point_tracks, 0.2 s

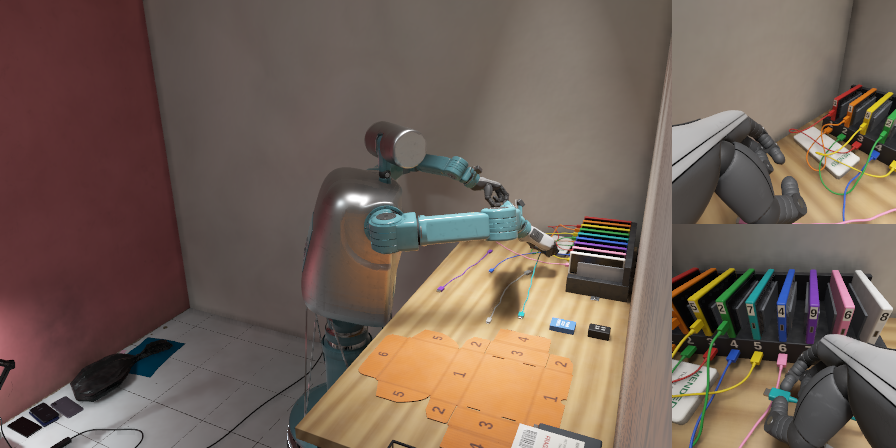R 698 96 1841, 34 52 79, 76 35 -55, 2, tips 18 34 106, 19 58 108, 7 44 65. L 608 -62 1992, 43 88 -19, -78 25 -57, 10, tips 18 -29 106, 17 -65 108, 7 -44 74. Base. Camera 804, -5 -94 -34
0: (540.8, 233.6, 1.747)
1: (539.1, 250.4, 1.847)
2: (545.4, 252.8, 1.835)
3: (0.018, 0.034, 0.106)
4: (0.019, 0.058, 0.108)
5: (0.007, 0.044, 0.065)
10: (486.0, 177.5, 2.015)
11: (499.3, 207.1, 1.983)
12: (504.2, 205.2, 2.001)
13: (0.018, -0.029, 0.106)
14: (0.017, -0.065, 0.108)
15: (0.007, -0.044, 0.074)
base: (0.000, 0.000, 0.000)

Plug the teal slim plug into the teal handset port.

0: (542.3, 231.6, 1.744)
1: (540.9, 246.0, 1.848)
2: (545.7, 249.5, 1.836)
3: (0.019, 0.037, 0.105)
4: (0.019, 0.054, 0.106)
5: (0.007, 0.045, 0.065)
10: (486.0, 177.6, 2.015)
11: (499.3, 207.2, 1.983)
12: (504.3, 205.2, 2.001)
14: (0.018, -0.065, 0.108)
15: (0.007, -0.043, 0.074)
